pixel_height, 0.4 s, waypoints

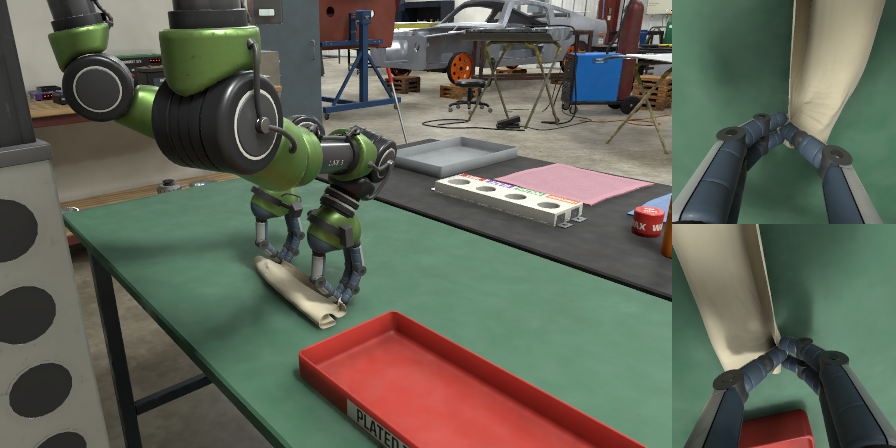R -3 425 814, 6 100 4, 85 -7 53, 0, tips 0 -7 146, 12 4 147, -12 3 147. L -114 424 972, 6 100 4, -85 7 -53, 0, tips 0 4 146, 12 -5 147, -12 -6 147. Base. Camera 450, -1 35 94, 100 2 0

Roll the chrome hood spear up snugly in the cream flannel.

R340290029500500499500t500498496i500505497m500506498 L282253029501500497500t500504497i500495498m500495498 B500500500
